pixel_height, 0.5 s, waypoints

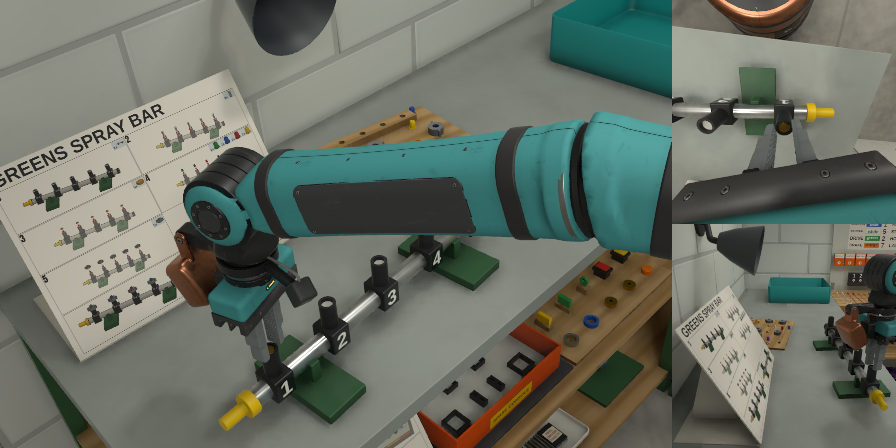R -155 660 625, -1 100 0, -48 0 -87, 23. Base. Camera 782, -6 61 79, 99 10 0

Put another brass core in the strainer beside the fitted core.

R275318132500500500500 B500500500
